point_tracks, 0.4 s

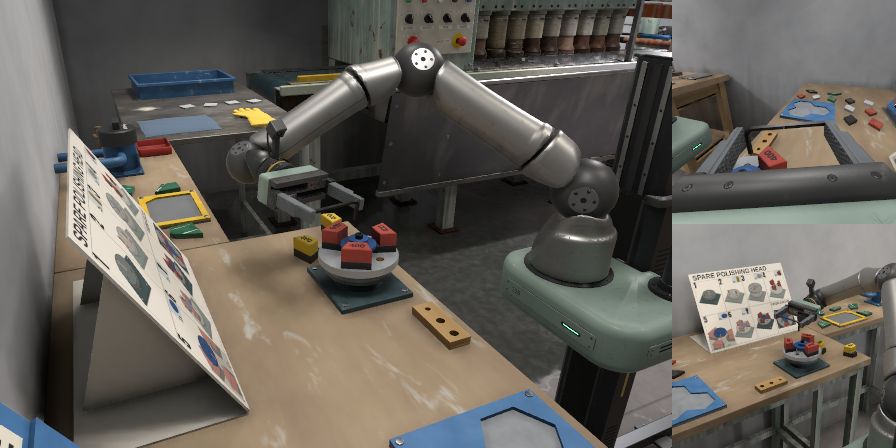R -5 -25 818, 69 38 -62, -72 20 -67, 93. Base. Camera 471, 1 -91 -41
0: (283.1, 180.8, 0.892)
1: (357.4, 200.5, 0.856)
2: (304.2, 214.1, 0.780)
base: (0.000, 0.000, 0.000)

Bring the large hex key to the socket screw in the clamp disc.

0: (290.4, 197.2, 0.928)
1: (358.3, 211.5, 0.873)
2: (307.4, 227.5, 0.813)
